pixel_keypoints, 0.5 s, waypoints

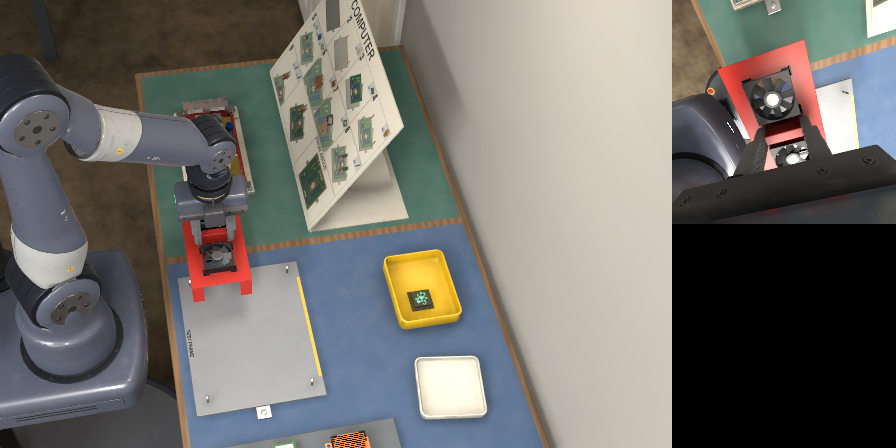R -203 17 1614, -6 60 80, 98 -13 17, 43. Base. Camera 2269, 6 -59 -80

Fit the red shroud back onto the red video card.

R373316571361388568390384566 B500500500
